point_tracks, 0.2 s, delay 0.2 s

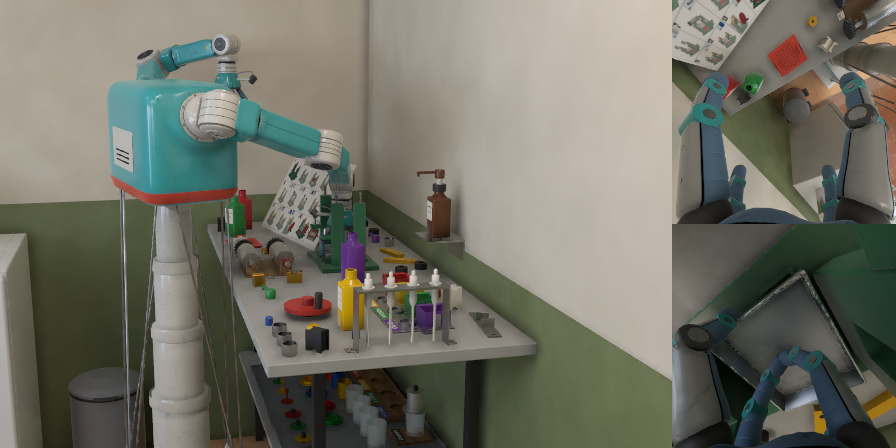R 16 79 2586, -1 98 21, 92 -8 38, 115, tips 0 -61 122, 3 0 121, 0 67 123, -3 0 121. L -343 -354 2754, 0 98 21, 47 18 -86, 126, tips 0 73 123, 73 0 123, 0 -73 123, -73 0 123. Base. Camera 646, 0 -98 -21
0: (340.6, 210.2, 2.561)
1: (319.4, 251.6, 2.561)
2: (360.9, 247.6, 2.612)
3: (0.000, -0.061, 0.122)
4: (0.003, 0.000, 0.121)
5: (0.000, 0.067, 0.123)
6: (-0.003, 0.000, 0.121)
10: (226.2, 73.5, 2.730)
11: (235.7, 113.5, 2.691)
12: (218.9, 110.2, 2.817)
13: (0.000, 0.073, 0.123)
14: (0.073, 0.000, 0.123)
15: (0.000, -0.073, 0.123)
16: (-0.073, 0.000, 0.123)
base: (0.000, 0.000, 0.000)

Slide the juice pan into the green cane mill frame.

0: (341.7, 209.0, 2.561)
1: (323.0, 250.3, 2.564)
2: (359.7, 246.5, 2.610)
3: (0.000, -0.010, 0.110)
4: (-0.037, 0.000, 0.069)
5: (0.000, -0.007, 0.105)
6: (0.038, 0.000, 0.068)
10: (226.4, 73.6, 2.730)
11: (236.0, 113.5, 2.692)
12: (219.1, 110.2, 2.818)
